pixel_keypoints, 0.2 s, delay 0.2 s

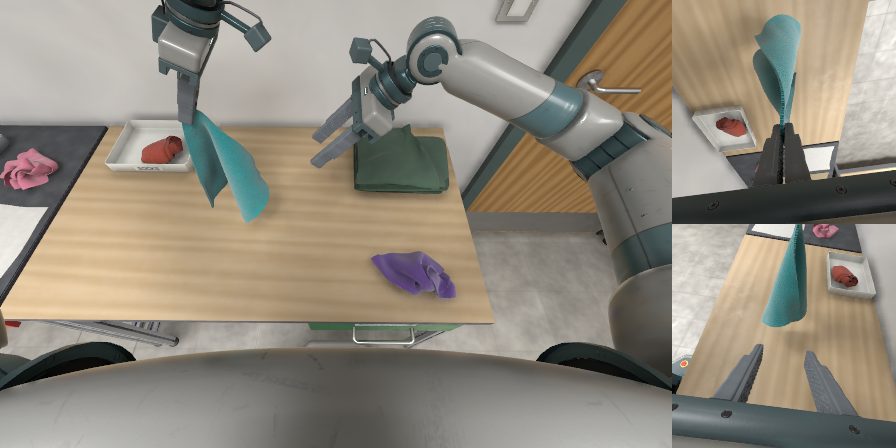R -34 -156 564, -67 37 65, 1 -87 50, 59. L -268 -198 493, -47 44 77, -1 86 -50, 4. Base. Head 0 60. Camera 1510, 0 -50 -87

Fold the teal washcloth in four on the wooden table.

R527340518482413509483371509 L357246493350342497356326502 B500500500
